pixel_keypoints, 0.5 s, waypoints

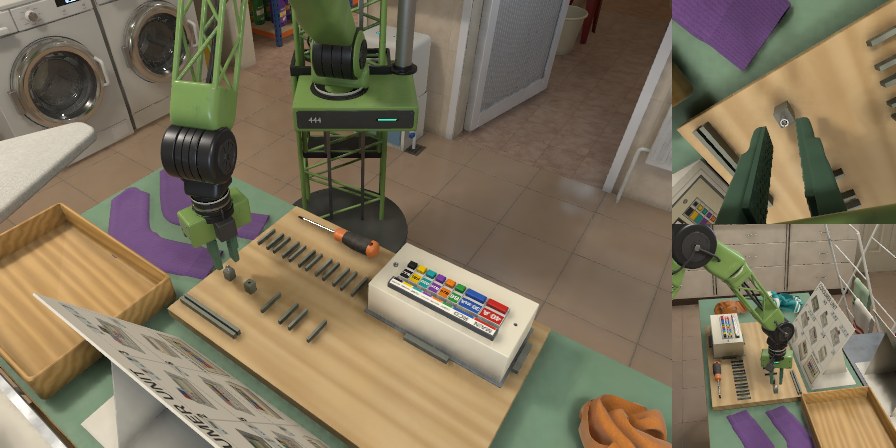R -202 73 919, 2 75 66, 79 -42 45, 23. Base. Camera 720, -3 -75 -66

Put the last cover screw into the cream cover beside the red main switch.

R382498515385576515402563512 B500500500
